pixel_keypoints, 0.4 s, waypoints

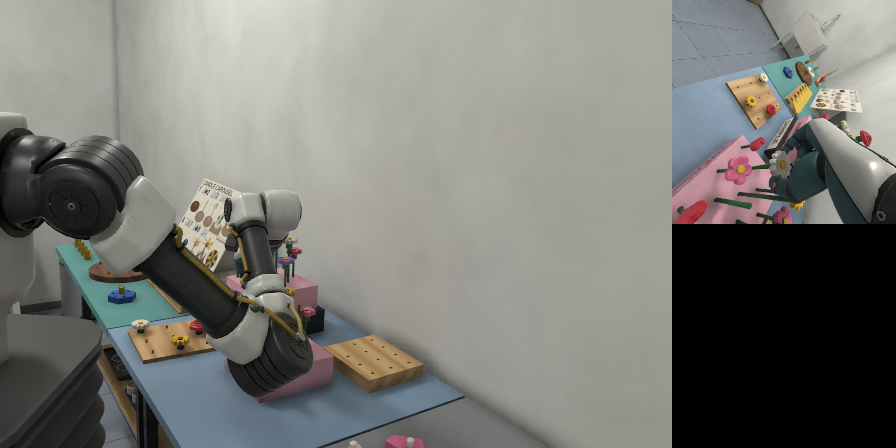R -164 139 1173, 13 91 40, -72 -19 67, 21, tips 15 21 124, 15 71 126, 7 44 64, -10 42 58, -22 41 52. Base. Camera 587, 5 -97 -22

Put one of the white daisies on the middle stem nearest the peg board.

R412527500427606505419601496t500507498i501493498m500500500r500499501l501499501
